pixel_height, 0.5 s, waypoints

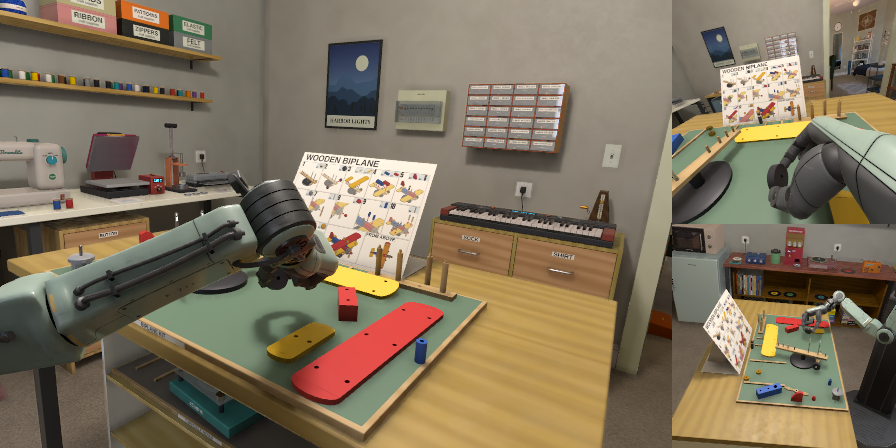R -82 247 680, -45 71 54, 74 -3 67, 18, tips 19 31 148, 21 81 150, 8 54 76, -13 51 68. Base. Camera 332, 1 22 98, 100 -5 0

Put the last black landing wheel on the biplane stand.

R216286059523501523485t502513497i501489497m500500500r500499500 B500500500
